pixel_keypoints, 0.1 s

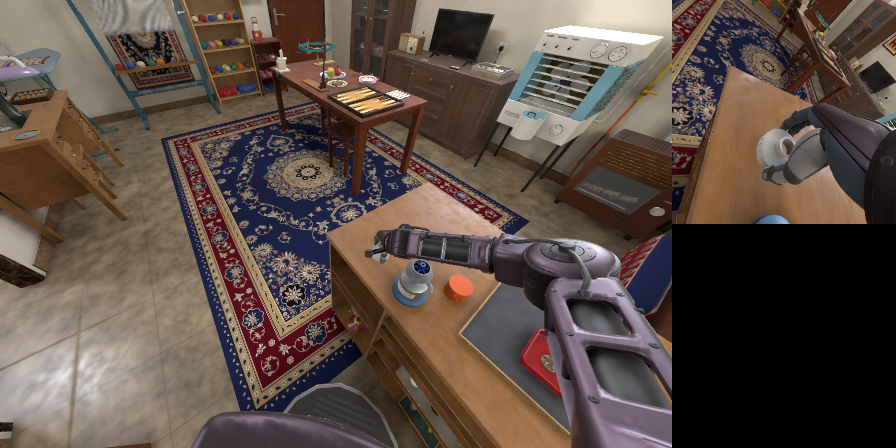R 141 89 711, 1 66 75, -5 -75 66, 50, tips 13 8 105, 21 70 105, 6 72 105, -8 34 49, -18 33 44. Base. Camera 669, 0 -66 -75

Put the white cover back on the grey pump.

R552499474548547484542526471t502534492i498482497m500482496r500501499l500501499 B500500500
